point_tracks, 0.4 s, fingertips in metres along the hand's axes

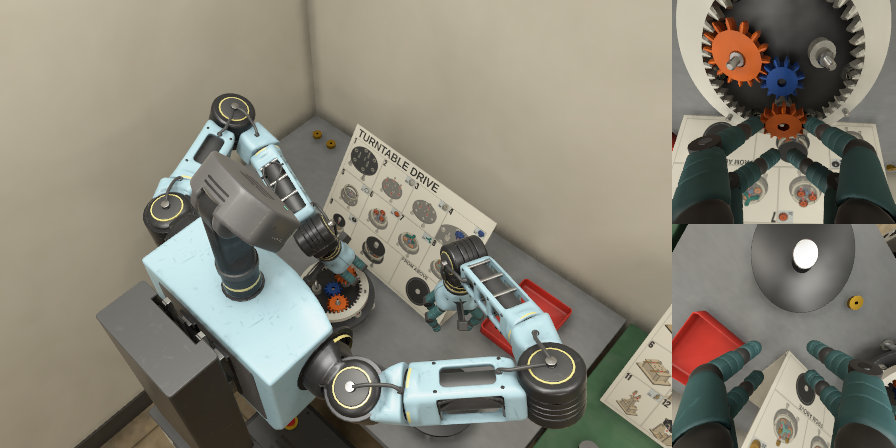R 239 195 1307, 4 62 79, -100 3 2, 46, tips 19 -31 131, 19 31 131, -19 31 131, -19 -31 131. L 28 98 1443, 32 34 88, -70 -54 47, 40, tips 19 28 131, 19 -29 131, -19 -11 127, -19 11 127. Base. Camera 1310, -4 -61 -79
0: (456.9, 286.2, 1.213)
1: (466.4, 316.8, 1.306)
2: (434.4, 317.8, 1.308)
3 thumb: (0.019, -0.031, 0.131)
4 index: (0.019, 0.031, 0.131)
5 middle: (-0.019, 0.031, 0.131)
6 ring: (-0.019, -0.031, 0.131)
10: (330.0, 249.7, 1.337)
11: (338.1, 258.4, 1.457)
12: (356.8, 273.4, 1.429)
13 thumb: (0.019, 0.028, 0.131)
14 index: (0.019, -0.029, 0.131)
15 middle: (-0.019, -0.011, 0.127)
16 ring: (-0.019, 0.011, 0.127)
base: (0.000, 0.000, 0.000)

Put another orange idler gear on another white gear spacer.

0: (456.7, 286.1, 1.213)
1: (466.3, 316.8, 1.306)
2: (434.3, 317.8, 1.308)
10: (330.0, 252.8, 1.346)
11: (340.4, 263.1, 1.462)
12: (354.3, 274.2, 1.441)
13 thumb: (0.019, 0.016, 0.129)
14 index: (0.019, -0.008, 0.125)
16 ring: (-0.019, 0.010, 0.126)
